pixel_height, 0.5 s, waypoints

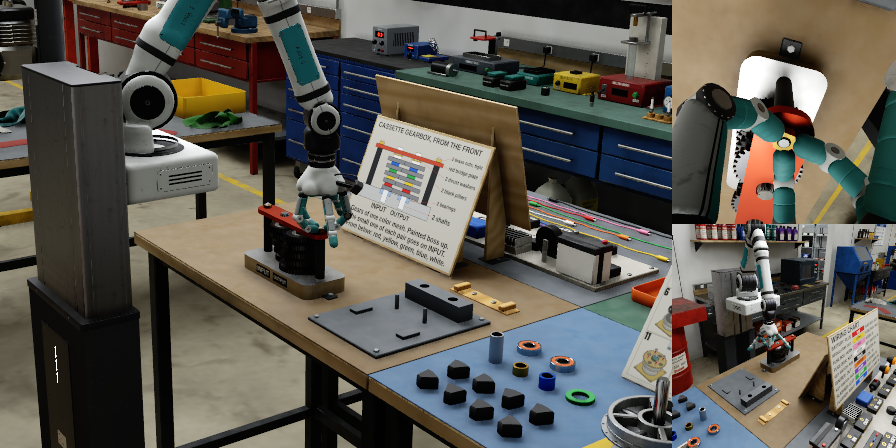R -22 683 2075, 0 100 0, -100 0 7, 14, tips 0 -14 131, 112 -36 130, 9 12 132, -9 13 132, -111 -36 130. Base. Camera 817, 0 31 95, 100 -2 0

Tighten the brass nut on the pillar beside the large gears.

R320230134500499501486t500515487i500500499m490486487r510486488l500500499 B500500501
